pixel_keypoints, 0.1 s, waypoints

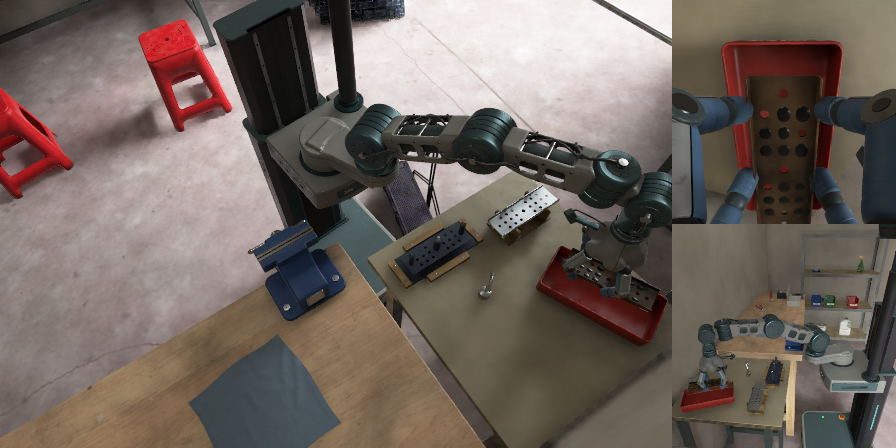R 558 100 950, 13 53 83, 98 -18 -4, 78, tips 0 -48 156, 48 0 157, 0 48 157, -48 0 157. Base. Camera 1874, -10 -52 -85

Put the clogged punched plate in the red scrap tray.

R773536527734581524771570525t500525493i459500484m500460484r540500484
